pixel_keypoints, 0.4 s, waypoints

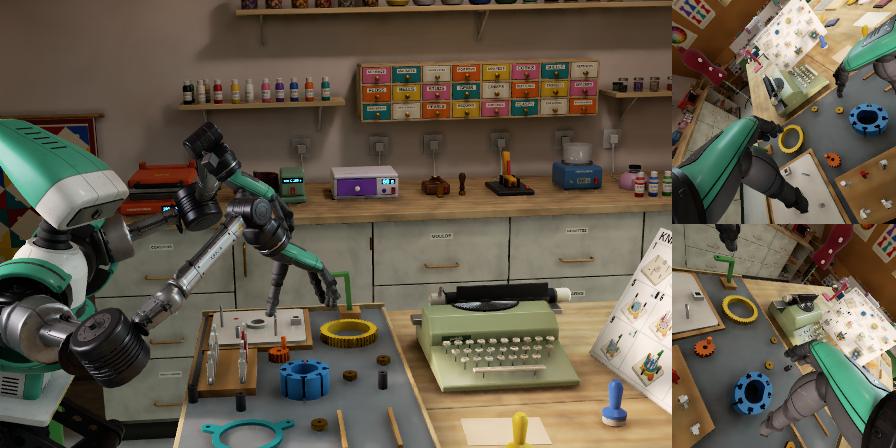R -70 149 1603, 0 97 25, 83 -14 54, 96, tips 15 -12 123, 21 106 124, 4 106 125, -13 107 122, -28 104 102. L -157 22 1769, 2 97 24, -100 4 -7, 96, tips 15 12 123, 21 -106 124, 4 -106 125, -13 -107 122, -28 -104 102. Base. Camera 701, -2 -97 -23

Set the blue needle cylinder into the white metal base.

R464598521436692535498686504 L410423581386503580438501580 B500500500
